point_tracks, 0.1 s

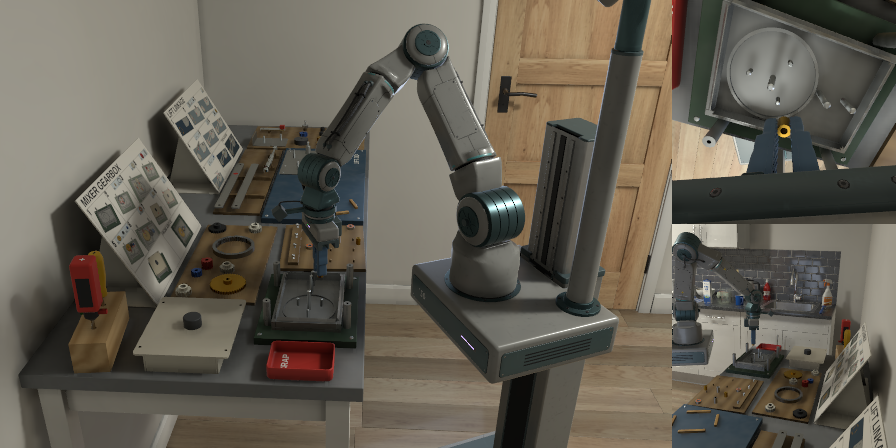R -35 96 1461, 0 90 44, -35 -41 84, 11. Base. Camera 842, 1 -90 -44
0: (318.7, 217.3, 1.408)
1: (321.4, 270.1, 1.448)
2: (316.7, 263.4, 1.474)
base: (0.000, 0.000, 0.000)

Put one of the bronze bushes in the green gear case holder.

0: (319.1, 222.3, 1.405)
1: (321.0, 274.2, 1.448)
2: (318.0, 269.8, 1.465)
